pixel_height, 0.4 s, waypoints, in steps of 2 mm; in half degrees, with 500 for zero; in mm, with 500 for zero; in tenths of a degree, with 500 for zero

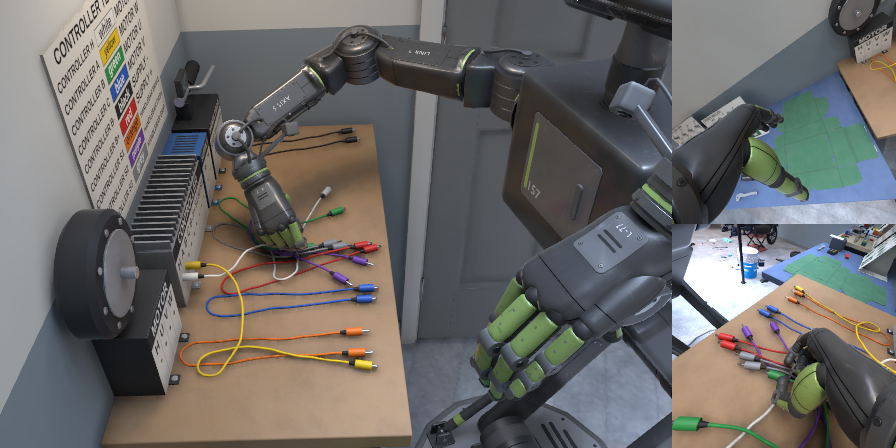R -80 746 885, 41 91 11, 24 1 -97, 8, tips 17 31 106, 18 64 107, 7 43 74, -10 40 66, -21 39 60. L 167 402 335, 0 100 0, 96 0 26, 96, tips 15 12 123, 21 -106 124, 4 -106 125, -13 -107 122, -28 -104 102. Base. Camera 1634, -1 63 78, 100 2 0

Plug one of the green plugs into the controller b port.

R305244435499501500501t500500500i500500500m500500500r500500499l500500500 L548346616500500500500t500500500 B500501500
